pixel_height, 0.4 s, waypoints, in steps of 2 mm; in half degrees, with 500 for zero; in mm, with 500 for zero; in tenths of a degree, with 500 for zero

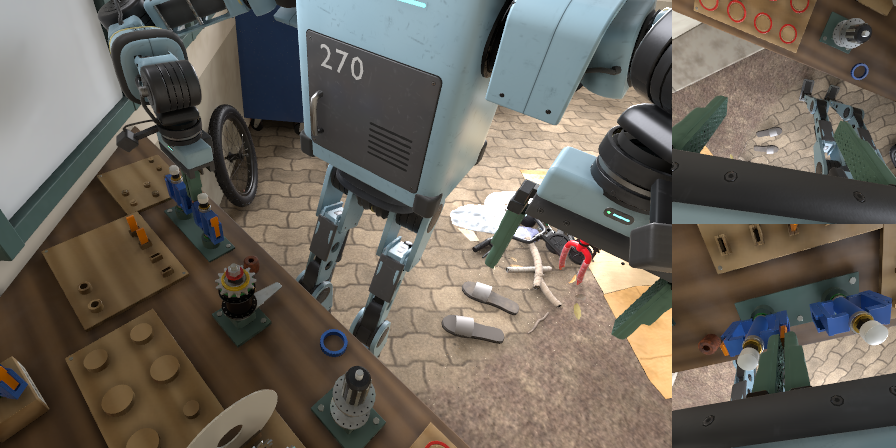R -230 487 574, 0 100 0, -68 0 74, 4. L 232 278 223, 0 100 0, -78 0 62, 110. Base. Camera 1427, 6 69 72, 100 -8 0

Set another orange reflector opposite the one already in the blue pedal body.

R194194466500498500496 L556285574 B500500500
